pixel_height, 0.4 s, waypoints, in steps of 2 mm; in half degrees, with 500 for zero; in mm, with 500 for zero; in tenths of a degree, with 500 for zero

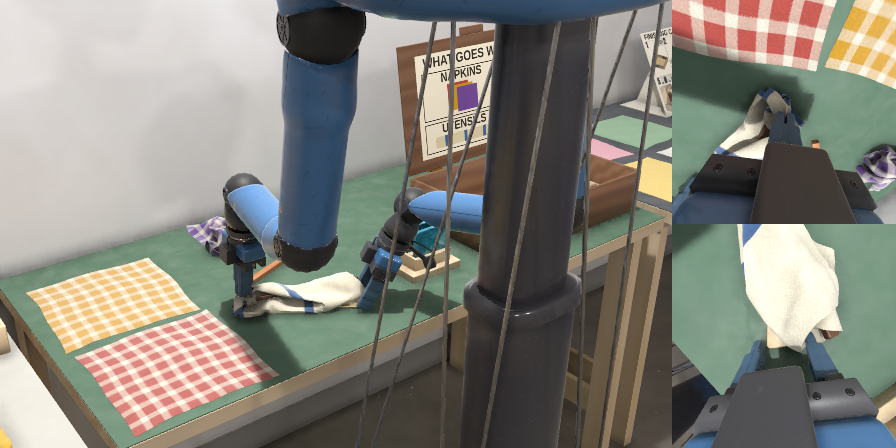R 48 861 1492, -44 90 -3, -7 0 100, 58. L -199 831 1475, -7 99 8, -58 -11 80, 2. Base. Camera 1678, 0 42 91, 100 1 0

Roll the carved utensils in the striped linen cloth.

R353295409500500500500 L242287424500500500501 B500500500
